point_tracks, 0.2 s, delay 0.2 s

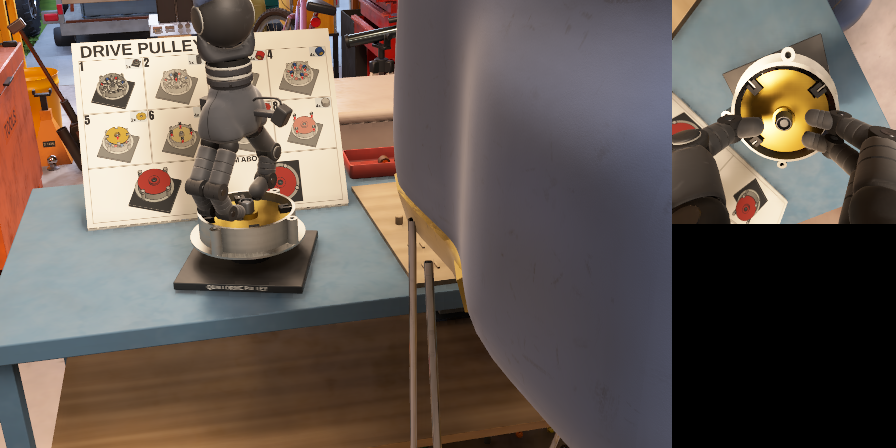R -129 -25 1127, 4 89 45, -48 41 -77, 47, tips 0 -36 159, 15 34 160, -15 33 160. Camera 534, -2 -91 -42
0: (233.8, 123.7, 1.073)
1: (255.7, 196.1, 1.152)
2: (228.4, 214.8, 1.101)
3: (0.000, -0.036, 0.159)
4: (0.015, 0.034, 0.160)
5: (-0.015, 0.033, 0.160)

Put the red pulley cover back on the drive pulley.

0: (234.4, 91.8, 1.057)
1: (256.6, 167.5, 1.136)
2: (229.0, 185.1, 1.085)
3: (0.000, -0.035, 0.159)
5: (-0.015, 0.034, 0.161)
